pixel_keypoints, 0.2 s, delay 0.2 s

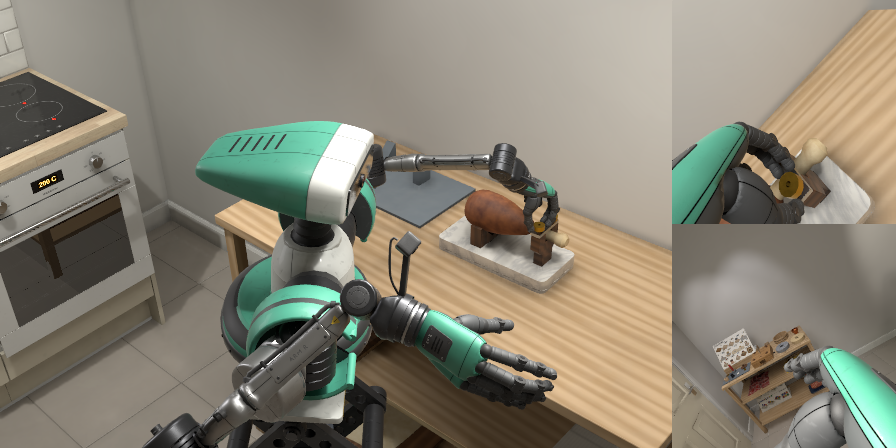R 245 164 1144, 92 14 36, 26 46 -85, 96, tips 15 -12 123, 21 106 124, 4 106 125, -13 107 122, -28 104 102. L 467 -1 2035, 6 83 56, -85 34 -41, 30, tips 15 -25 125, 24 -69 125, 6 -69 126, -9 -40 65, -22 -40 59. Base. Camera 1325, -6 -83 -56

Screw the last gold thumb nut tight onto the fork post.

R607673500 L703434500698507497703493503t500500500i500500500m500500500r499500501l501500501 B500500500
